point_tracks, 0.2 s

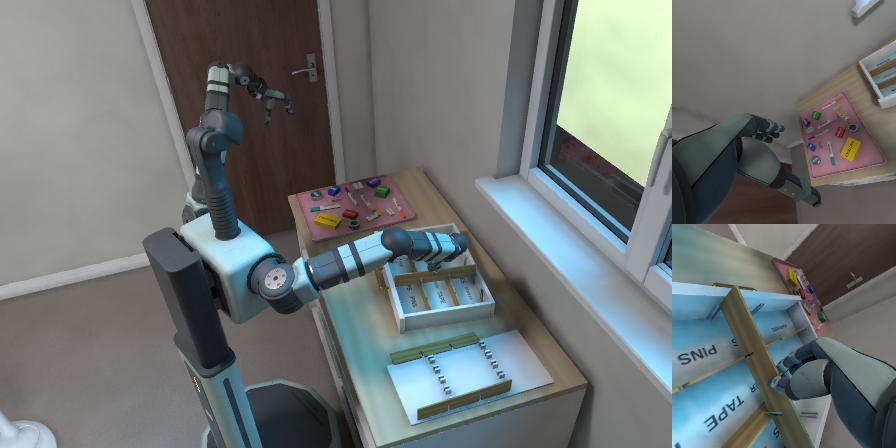R 318 151 1723, 14 78 61, -41 -52 75, 0, tips 14 33 105, 17 47 105, 3 43 105, -11 39 102. L -190 -356 1774, 9 79 60, -76 44 -47, 81, tips 13 10 103, 18 -89 104, 3 -89 105, -11 -90 102. Base. Camera 2025, -9 -79 -60
0: (432.5, 241.7, 1.649)
1: (435.1, 271.5, 1.716)
2: (431.7, 267.9, 1.731)
3: (0.014, 0.033, 0.105)
4: (0.017, 0.047, 0.105)
5: (0.003, 0.043, 0.105)
6: (-0.011, 0.039, 0.102)
10: (272.4, 81.8, 1.702)
11: (265.7, 121.4, 1.750)
12: (290.3, 110.9, 1.798)
13: (0.013, 0.010, 0.103)
14: (0.018, -0.089, 0.104)
15: (0.003, -0.089, 0.105)
16: (-0.011, -0.090, 0.102)
base: (0.000, 0.000, 0.000)

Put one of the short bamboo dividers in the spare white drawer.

0: (431.2, 243.3, 1.653)
1: (434.5, 272.9, 1.719)
2: (431.1, 269.2, 1.734)
3: (0.012, 0.042, 0.101)
4: (0.017, 0.042, 0.103)
5: (0.004, 0.039, 0.103)
6: (-0.010, 0.038, 0.102)
